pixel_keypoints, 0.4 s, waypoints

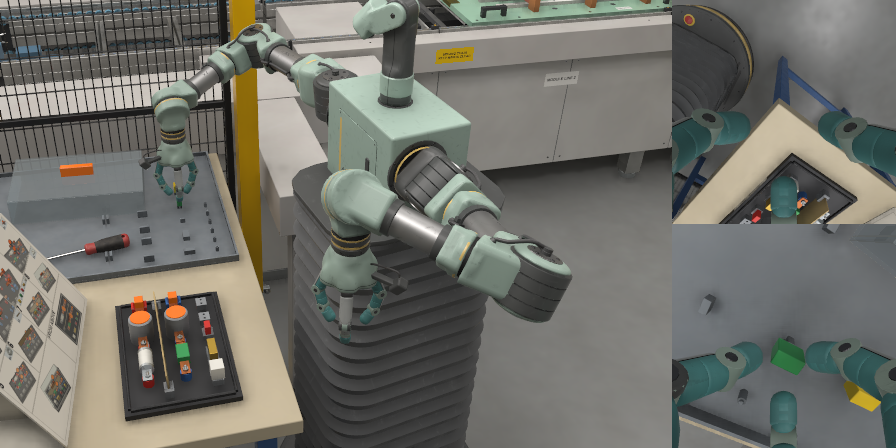R -400 -82 2103, -3 83 55, -27 -54 80, 31, tips 0 -24 146, 21 12 146, -21 12 147. L 18 157 1333, -3 83 56, -9 55 -83, 48, tips 0 32 146, 28 -16 146, -28 -16 147. Base. Camera 2027, 3 -83 -56

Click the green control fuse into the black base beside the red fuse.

R340400506345471505342453507i500500500m500500500 L512554500508667499511623501t500500500i500500500m500500500 B500500500
